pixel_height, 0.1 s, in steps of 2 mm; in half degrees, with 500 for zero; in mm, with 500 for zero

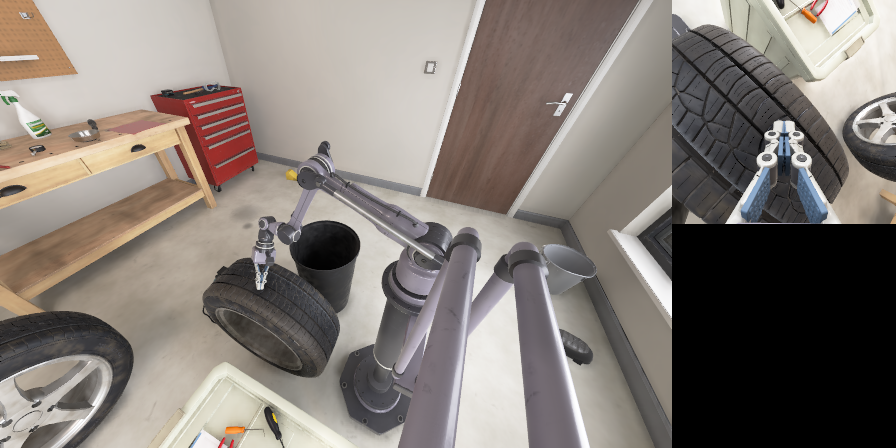R -285 717 498, -17 86 -48, -86 -37 -35, 0. Camera 1396, 0 64 76, 100 0 0

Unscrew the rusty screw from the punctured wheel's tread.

R259284339500500500501
